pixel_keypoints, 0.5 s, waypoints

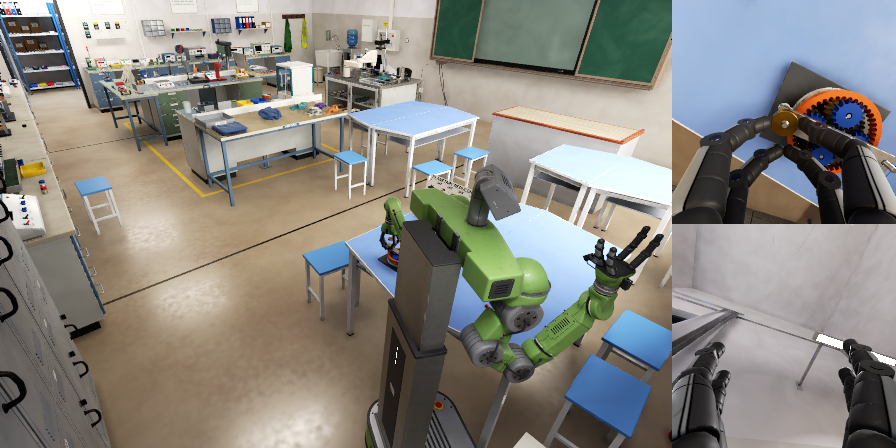R 769 44 981, -6 -80 -60, -96 22 -19, 126, tips 18 -74 147, 18 74 147, -18 74 147, -18 -74 147. L 286 120 2030, 0 86 51, 89 23 -40, 27, tips 18 22 147, 18 -21 147, -18 -8 147, -18 7 147. Base. Camera 1233, 0 -86 -51

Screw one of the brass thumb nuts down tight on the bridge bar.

R773573501812514500768533500t500500500i500500500m500500500r500500500 L553503500553532502549531498t500468484i500543475m500539470r500461470 B499500500
